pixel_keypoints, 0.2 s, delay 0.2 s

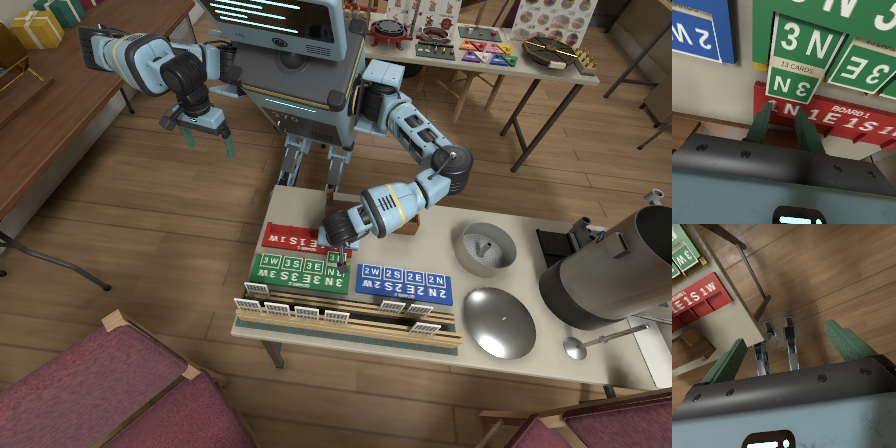R -342 -208 829, -6 56 83, -95 -29 12, 110. L 6 65 920, -1 26 97, -99 -12 2, 34. Base. Camera 833, 6 -56 -83

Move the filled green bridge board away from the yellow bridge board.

R361328501 L502513512491537500509540500
